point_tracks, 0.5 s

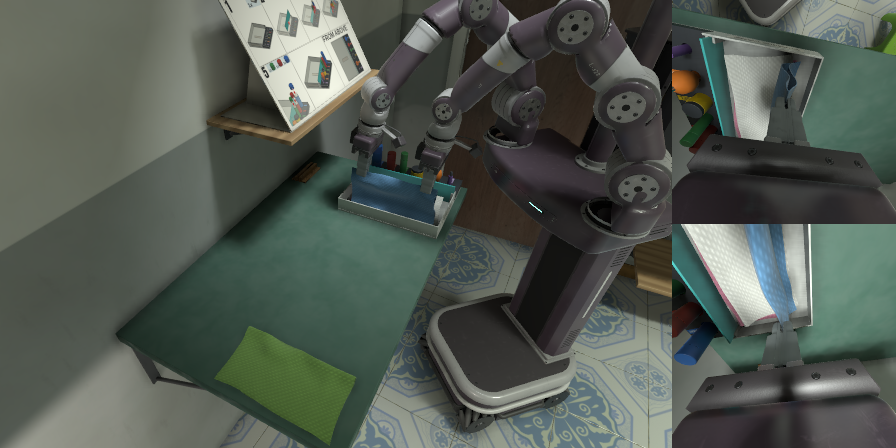R 74 -148 1095, -11 73 68, -46 56 -68, 2. L 237 -96 1028, -7 75 66, -47 56 -68, 2. Base. Camera 704, -1 -77 -64
0: (369.0, 131.3, 1.014)
1: (363.2, 167.7, 1.103)
2: (359.9, 171.5, 1.088)
10: (436.8, 145.9, 0.949)
11: (424.5, 188.4, 1.021)
12: (427.2, 184.1, 1.036)
base: (0.000, 0.000, 0.000)

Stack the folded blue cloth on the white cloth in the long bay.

0: (373.1, 136.0, 1.048)
1: (366.7, 171.2, 1.136)
2: (363.9, 174.5, 1.122)
10: (438.3, 150.2, 0.983)
11: (426.6, 190.9, 1.055)
12: (428.9, 187.2, 1.069)
